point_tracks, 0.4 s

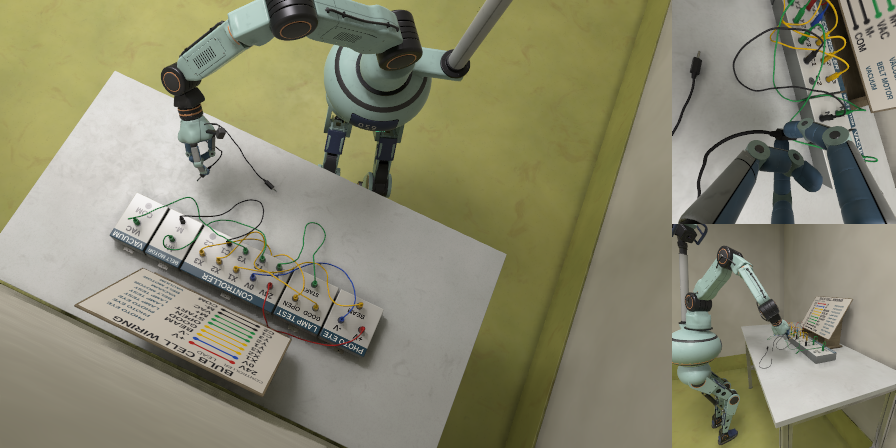R -348 -146 1488, 11 85 52, -88 33 -35, 17, tips 0 27 100, 10 2 142, -11 3 143. Base. Camera 1531, 11 -30 -95
0: (193.8, 126.4, 1.426)
1: (211.4, 166.4, 1.494)
2: (198.1, 170.5, 1.482)
3: (0.000, 0.027, 0.100)
4: (0.010, 0.002, 0.142)
5: (-0.011, 0.003, 0.143)
base: (0.000, 0.000, 0.000)

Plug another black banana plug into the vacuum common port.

0: (189.8, 124.5, 1.426)
1: (202.5, 167.2, 1.484)
2: (194.0, 168.3, 1.482)
4: (-0.002, 0.000, 0.135)
5: (0.002, 0.001, 0.136)
